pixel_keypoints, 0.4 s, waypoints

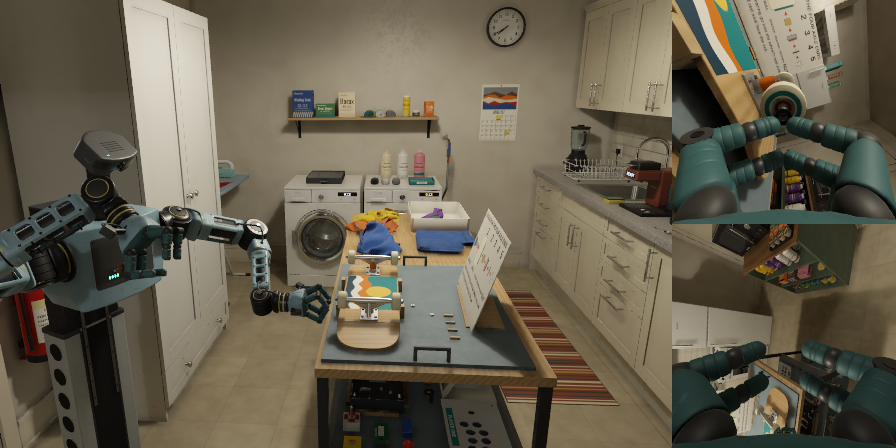R -330 92 988, 71 68 -20, -67 73 14, 30, tips 19 -23 109, 19 23 109, -19 23 109, -19 -23 109. L -10 244 1520, 100 2 -9, -3 -82 -57, 5, tips 19 10 109, 19 -11 109, -19 -6 108, -19 7 108. Base. Camera 738, -1 -96 -26

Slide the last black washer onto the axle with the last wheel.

R297506500343552500325583500t500500500i500500500m500500501r500500500 L459616500498615502498621498t500498499i500505497m500501499r500499499 B500500500
